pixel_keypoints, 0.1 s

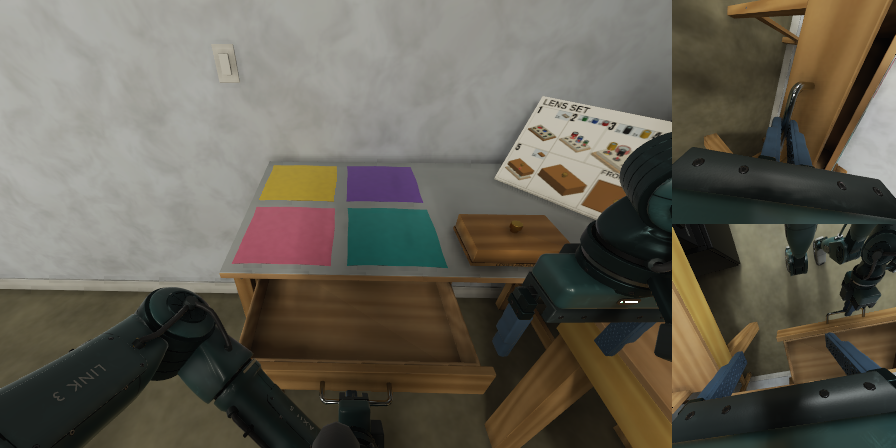R 251 135 335, 1 79 61, -100 1 1, 110. L 29 333 551, 2 4 100, 1 -100 4, 10. Base. Head 0 38. Camera 1383, 0 -79 -61

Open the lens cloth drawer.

R777566500 L518831500516740501515786499 B500500500 E501500
